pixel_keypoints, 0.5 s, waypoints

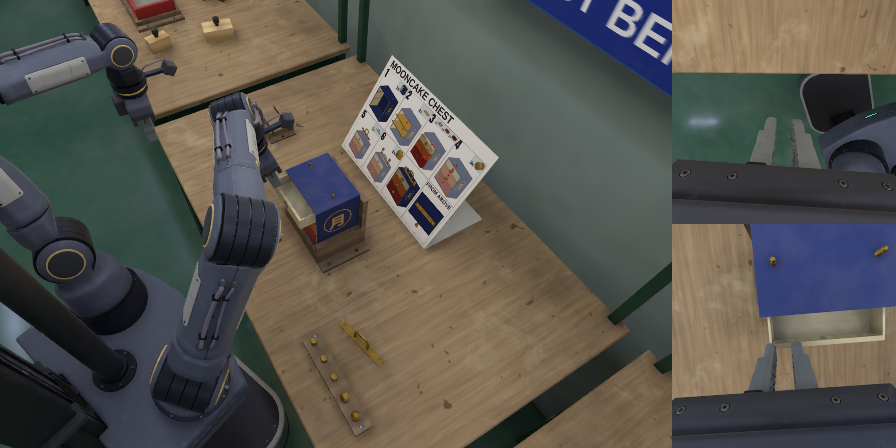R -142 -102 1059, 22 45 87, 51 71 -49, 16. L -424 -210 1073, -1 57 82, 43 74 -51, 16. Base. Camera 1023, 0 -57 -82

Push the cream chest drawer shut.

R396428491428445489435462488 L297300500
